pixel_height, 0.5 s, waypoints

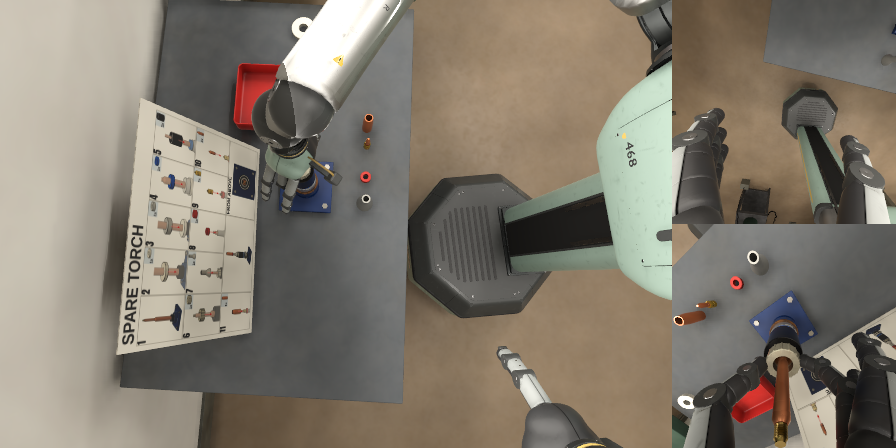R -72 713 209, 0 100 1, -54 1 -84, 33, tips 0 -27 145, 23 81 144, 0 23 146, -23 81 144. L 233 535 -179, 0 100 0, -9 0 100, 126, tips 0 76 145, 23 -74 147, 0 -74 147, -23 -74 147. Base. Camera 880, 0 99 14, 100 0 0

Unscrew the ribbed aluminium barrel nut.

R299166167499374499485t500510497i500498501m500483495r500498501 L514414345500500500500 B500500500
